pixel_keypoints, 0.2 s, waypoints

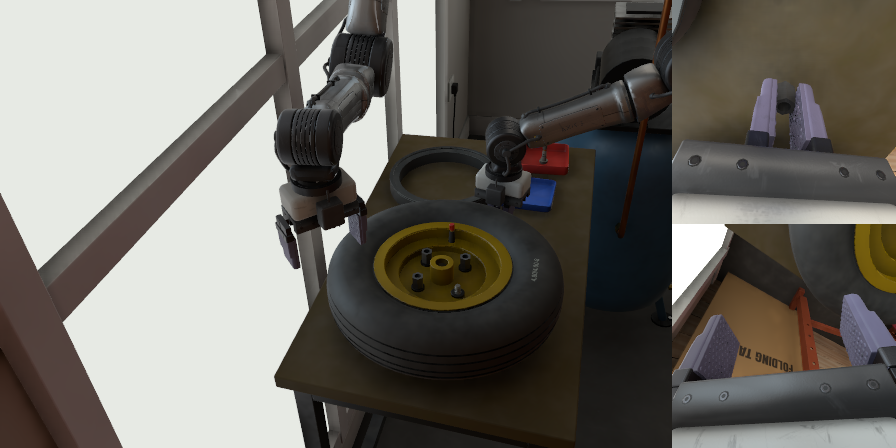R -16 27 939, 10 80 59, 90 -32 29, 94. L 335 -16 1321, 10 80 59, 83 26 -49, 16. Camera 837, -10 -80 -59

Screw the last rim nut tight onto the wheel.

R477421499451547499522508499 L667378476669458480659455475
